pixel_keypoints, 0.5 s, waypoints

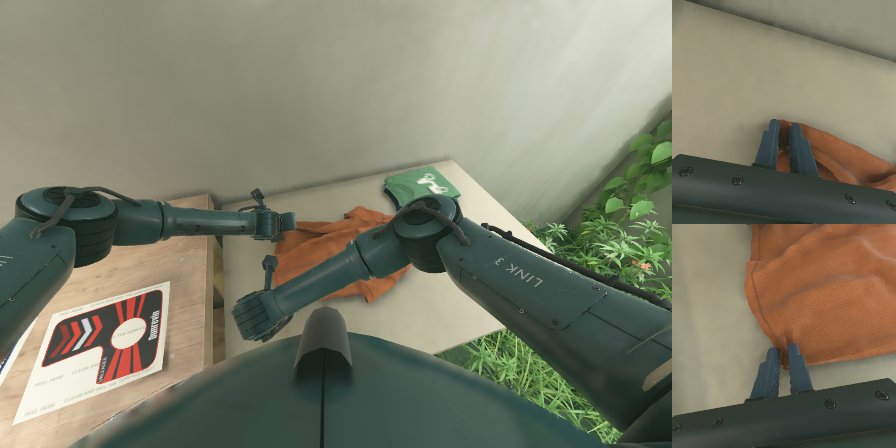R -129 178 621, 1 14 99, 98 -21 2, 12. L -162 5 776, 1 2 100, 98 -21 0, 14. Base. Head -2 48. Camera 598, 0 -67 -74

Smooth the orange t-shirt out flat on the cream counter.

R438619504446608503454605503 L440500504452499503445502503 B500500500 E500499
